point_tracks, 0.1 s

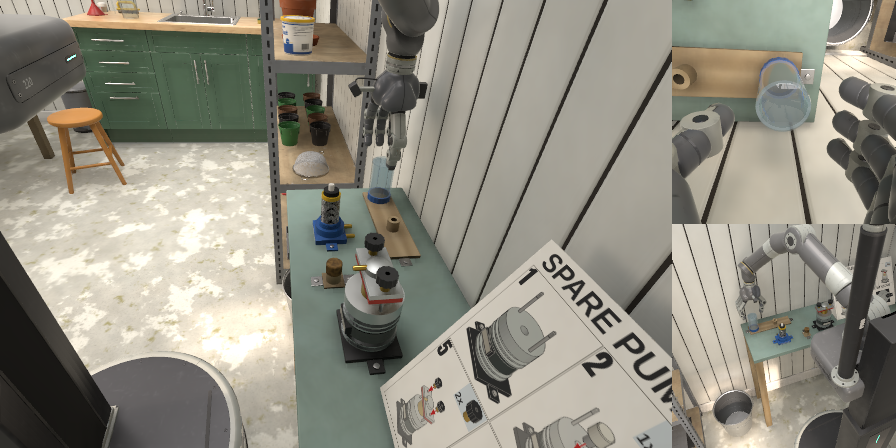R 117 -178 829, -7 77 63, -14 -64 76, 85, tips 0 -55 176, 30 53 178, 0 53 178, -30 53 178. Base. Camera 481, 6 -81 -59
0: (393.9, 96.2, 0.753)
1: (390.6, 158.3, 0.789)
2: (379.7, 137.1, 0.868)
3: (0.000, -0.055, 0.176)
4: (0.030, 0.053, 0.178)
5: (0.000, 0.053, 0.178)
6: (-0.030, 0.053, 0.178)
base: (0.000, 0.000, 0.000)

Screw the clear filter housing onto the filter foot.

0: (393.7, 96.4, 0.753)
1: (390.6, 158.6, 0.789)
2: (379.8, 137.2, 0.869)
3: (0.000, -0.056, 0.176)
4: (0.030, 0.054, 0.178)
6: (-0.030, 0.054, 0.178)
